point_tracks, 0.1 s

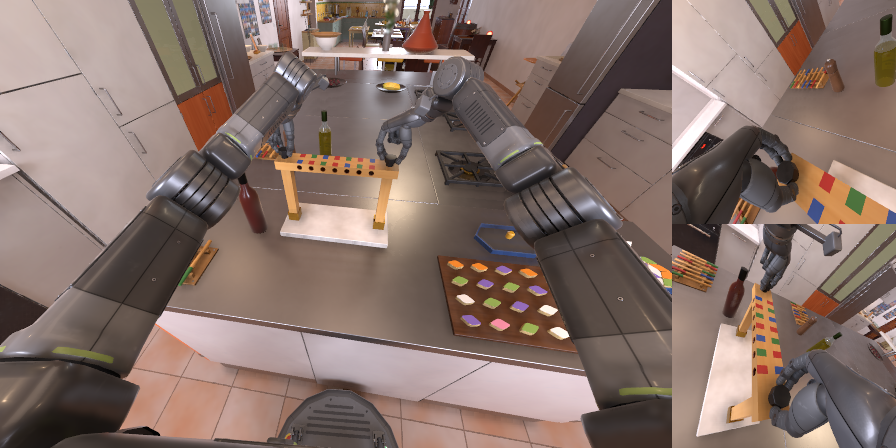R 153 -186 623, 0 71 70, -76 -46 46, 29, tips 15 24 124, 23 68 125, 6 68 125, -9 40 66, -21 39 60. L -152 -219 657, 1 70 71, 76 46 -46, 29, tips 15 -24 125, 24 -68 126, 6 -69 125, -10 -40 66, -21 -39 60. Base. Head 4 45. Camera 606, 0 -70 -71
0: (398.7, 110.1, 0.538)
1: (398.0, 158.9, 0.611)
2: (382.4, 153.3, 0.634)
3: (0.015, 0.024, 0.124)
4: (0.023, 0.068, 0.125)
5: (0.006, 0.068, 0.125)
6: (-0.009, 0.040, 0.066)
7: (-0.021, 0.039, 0.060)
10: (274.9, 104.2, 0.571)
11: (288.5, 151.1, 0.645)
12: (277.6, 145.9, 0.668)
13: (0.015, -0.024, 0.125)
14: (0.024, -0.068, 0.126)
15: (0.006, -0.069, 0.125)
16: (-0.010, -0.040, 0.066)
17: (-0.021, -0.039, 0.060)
base: (0.000, 0.000, 0.000)
head: (0.063, 0.786)

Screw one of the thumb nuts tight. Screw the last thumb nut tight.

0: (398.8, 110.4, 0.538)
1: (395.3, 158.0, 0.616)
2: (384.8, 154.3, 0.631)
3: (0.016, 0.032, 0.123)
4: (0.023, 0.065, 0.124)
5: (0.006, 0.065, 0.124)
7: (-0.021, 0.039, 0.059)
10: (274.7, 104.4, 0.570)
11: (286.4, 150.3, 0.649)
12: (278.8, 146.9, 0.663)
13: (0.017, -0.037, 0.122)
14: (0.023, -0.063, 0.124)
15: (0.006, -0.063, 0.123)
16: (-0.010, -0.041, 0.064)
17: (-0.021, -0.039, 0.058)
head: (0.060, 0.786)
